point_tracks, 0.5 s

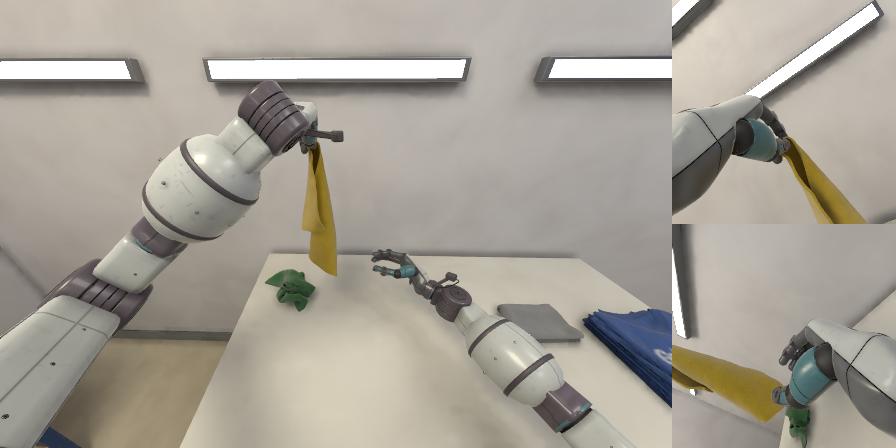R 145 132 770, -99 -13 5, 11 -49 86, 42, tips 21 27 153, 30 89 155, 6 89 155. L -69 -205 599, 2 31 95, -2 95 -31, 0, tips 27 -70 148, 29 -87 154, 6 -53 150. Base. Head 0 30. Camera 1525, 0 -87 -50
0: (412.3, 266.4, 0.765)
1: (377.7, 267.4, 0.743)
2: (376.7, 255.8, 0.797)
3: (0.021, 0.027, 0.153)
4: (0.030, 0.089, 0.155)
5: (0.006, 0.089, 0.155)
10: (302.1, 111.3, 0.485)
11: (309.0, 149.6, 0.596)
12: (309.4, 143.2, 0.602)
13: (0.027, -0.070, 0.148)
14: (0.029, -0.087, 0.154)
15: (0.006, -0.053, 0.150)
base: (0.000, 0.000, 0.000)
head: (0.001, 0.522)

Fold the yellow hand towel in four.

0: (412.3, 266.5, 0.764)
1: (377.7, 267.4, 0.743)
2: (376.7, 255.9, 0.797)
5: (0.006, 0.088, 0.155)
10: (302.1, 111.2, 0.484)
11: (309.0, 149.5, 0.595)
12: (309.4, 143.1, 0.601)
13: (0.026, -0.089, 0.137)
14: (0.029, -0.069, 0.149)
15: (0.007, -0.049, 0.148)
head: (0.001, 0.524)
